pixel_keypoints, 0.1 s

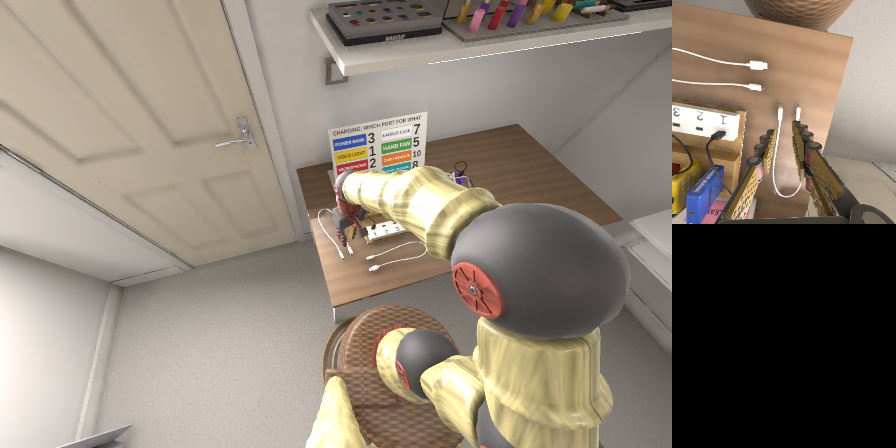R 41 47 804, 1 51 86, -88 42 -24, 27. Base. Camera 816, 0 -51 -86

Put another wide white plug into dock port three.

R513494510517516509506523509
